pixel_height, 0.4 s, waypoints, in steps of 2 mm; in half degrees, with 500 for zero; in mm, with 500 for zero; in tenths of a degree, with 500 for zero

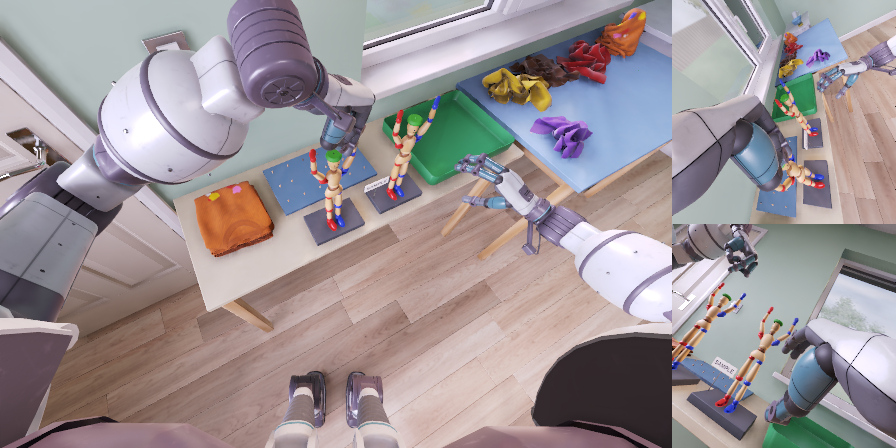R 364 627 469, -65 51 56, -38 -86 34, 100, tips 22 -2 153, 34 118 154, 9 118 154. L 20 397 381, 0 100 1, -62 0 -79, 0, tips 30 -55 100, 27 -57 152, 8 -54 93. Base. Camera 1518, 0 88 47, 100 0 0

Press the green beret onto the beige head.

R465182446500500500499t500501500i500500500m500499500 L332122566500500500500t500500500i500500501m500500501 B500500500
